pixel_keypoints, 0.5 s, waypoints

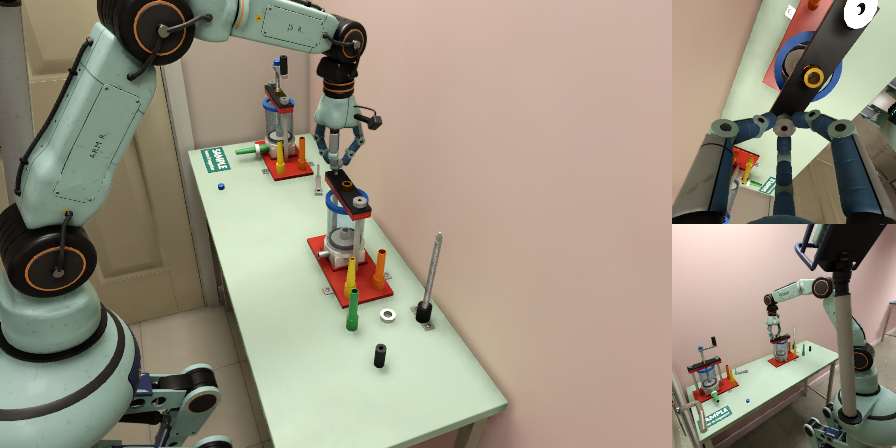R 2 -133 1028, -2 80 60, -93 20 -30, 21, tips 0 -18 146, 16 9 146, -16 9 146. Base. Camera 741, 3 -80 -60

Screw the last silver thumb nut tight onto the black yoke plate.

R501328503506405501494408505t500509496i488493494m512493494
